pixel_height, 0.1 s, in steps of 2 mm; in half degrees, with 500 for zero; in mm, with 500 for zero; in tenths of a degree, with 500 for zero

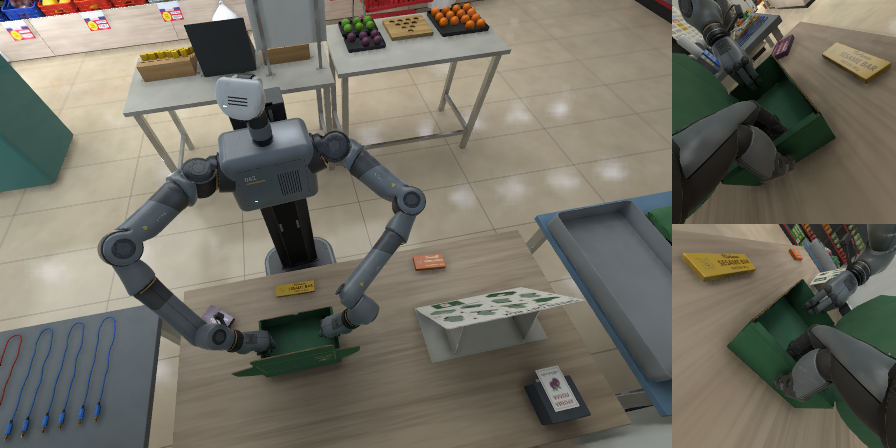R -289 1147 255, 3 98 -17, 97 2 25, 3, tips 17 37 122, 24 57 123, 6 56 124, -14 43 57. L -48 1146 316, 4 100 0, 98 -3 21, 14, tips 17 -32 122, 25 -62 123, 6 -62 123, -14 -43 53. Base. Camera 1975, -3 83 55, 100 4 0

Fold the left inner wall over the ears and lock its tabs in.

R263349407501500502497t504530486i499486494m500485493r500500500 L336330413506498501501t501500500i500500500m500499500r500499503 B500500500
